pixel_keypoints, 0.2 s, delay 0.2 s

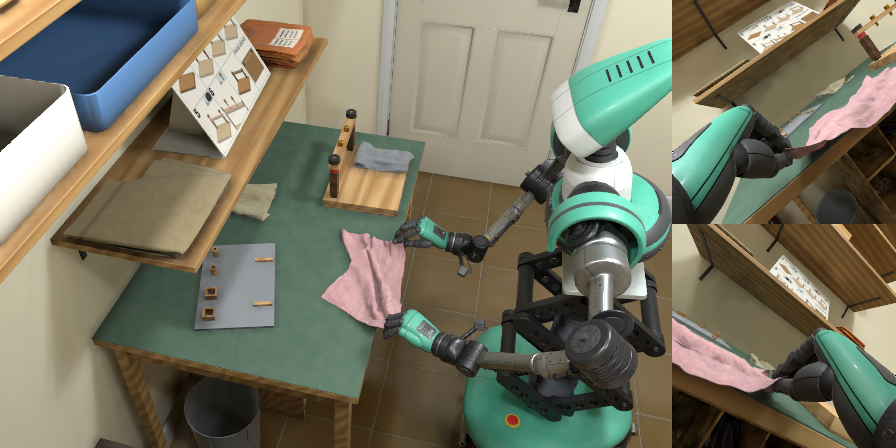R 175 48 1803, -84 23 49, -48 -73 -49, 0, tips 14 39 126, 21 51 126, 4 48 126, -13 47 122, -28 49 110. L 139 251 1555, -57 24 79, 56 81 16, 0, tips 12 -44 124, 20 -51 126, 3 -49 125, -12 -47 122, -27 -49 109. Base. Camera 1286, 0 -74 -67

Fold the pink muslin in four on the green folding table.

R600511501t503524490i499488495m500494497r500501500l500500500 L589643500t505481492i499514494m501505497r500500500l500500500 B500500500
